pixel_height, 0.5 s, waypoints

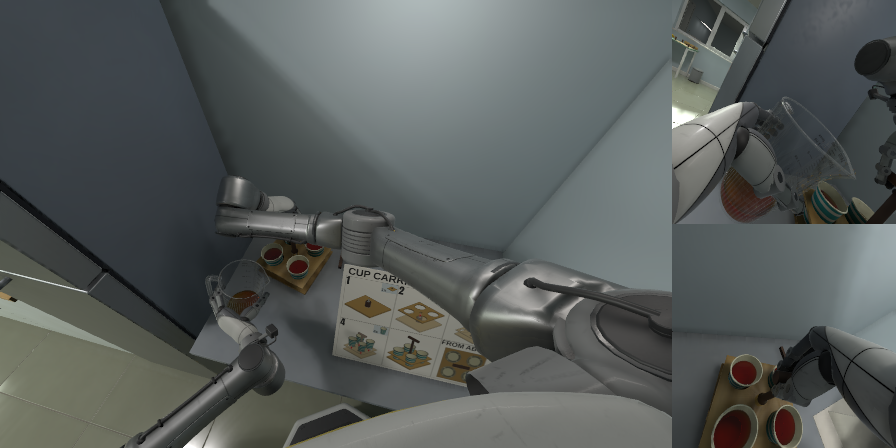R -164 627 542, 0 100 0, 80 0 60, 8, tips 16 36 135, 25 56 135, 7 64 137, -11 72 132. L -255 664 332, 0 30 95, 97 23 -7, 104, tips 9 10 133, 25 -113 133, 6 -111 136, -11 -112 131. Base. Head -17 49. Camera 825, 0 75 66, 100 0 0

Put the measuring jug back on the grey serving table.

R283223200500501500492t501512496i500496499m500493497r500498500 L244311146500529480487t502451502i499523504m500516501r500506501 B500499500 E503500
